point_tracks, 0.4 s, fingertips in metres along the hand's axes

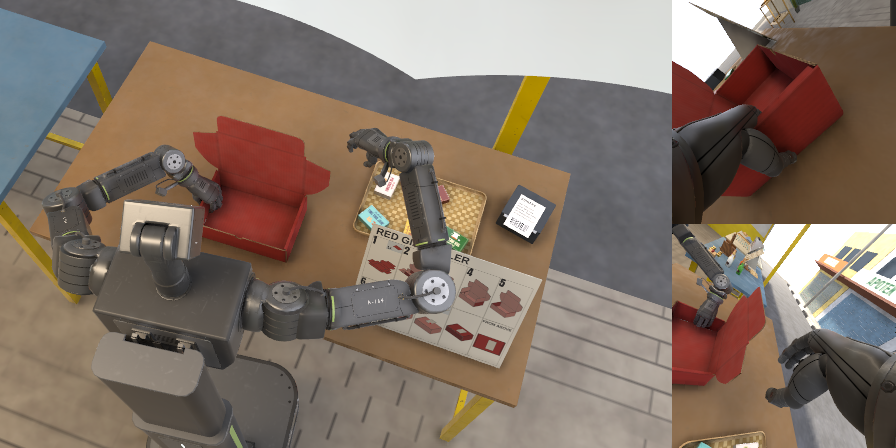R 57 -165 1638, -21 27 94, -65 -76 7, 37, tips 12 14 104, 18 64 106, 3 64 105, -11 63 102, -23 66 92. L -362 -45 1930, -4 47 88, -93 -33 13, 3, tips 14 -30 103, 17 -46 105, 4 -46 105, -11 -46 102, -23 -46 91. Base. Camera 2533, 4 -45 -89
0: (371.8, 135.0, 1.525)
1: (366.3, 163.4, 1.636)
2: (350.9, 145.7, 1.640)
3 thumb: (0.012, 0.014, 0.104)
4 index: (0.018, 0.064, 0.106)
5 middle: (0.003, 0.064, 0.105)
6 ring: (-0.011, 0.063, 0.102)
7 little: (-0.023, 0.066, 0.092)
10: (202.0, 184.9, 1.824)
11: (203.7, 205.7, 1.932)
12: (211.1, 208.4, 1.929)
13 thumb: (0.014, -0.030, 0.103)
14 index: (0.017, -0.046, 0.105)
15 middle: (0.004, -0.046, 0.105)
16 ring: (-0.011, -0.046, 0.102)
17 little: (-0.023, -0.046, 0.091)
base: (0.000, 0.000, 0.000)

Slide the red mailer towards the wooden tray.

0: (371.7, 134.9, 1.526)
1: (366.4, 163.4, 1.636)
2: (350.9, 145.6, 1.640)
3 thumb: (0.013, 0.015, 0.104)
5 middle: (0.003, 0.065, 0.105)
10: (202.0, 184.8, 1.825)
11: (204.2, 205.8, 1.932)
12: (210.6, 208.1, 1.929)
13 thumb: (0.015, -0.062, 0.085)
14 index: (0.016, -0.024, 0.093)
15 middle: (0.004, -0.038, 0.101)
16 ring: (-0.010, -0.043, 0.100)
17 little: (-0.023, -0.047, 0.091)
base: (0.066, -0.079, 0.052)
